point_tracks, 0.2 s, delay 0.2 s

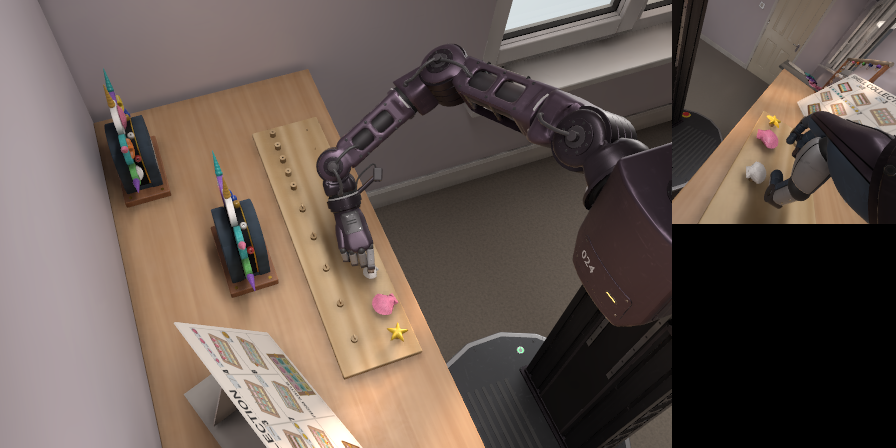R 61 71 1305, 18 67 72, 21 69 -69, 25, tips 13 14 91, 13 66 92, 5 36 62, -8 34 55, -18 33 50. Base. Camera 1215, 0 -54 -84
0: (356.5, 217.8, 1.219)
1: (363.3, 251.1, 1.321)
2: (368.9, 267.8, 1.290)
3: (0.013, 0.014, 0.091)
4: (0.013, 0.066, 0.092)
5: (0.005, 0.036, 0.062)
6: (-0.008, 0.034, 0.055)
7: (-0.018, 0.033, 0.050)
base: (0.000, 0.000, 0.000)

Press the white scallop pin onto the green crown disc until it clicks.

0: (368.1, 227.1, 1.222)
1: (364.0, 254.8, 1.331)
2: (374.1, 271.6, 1.306)
7: (-0.017, 0.033, 0.050)
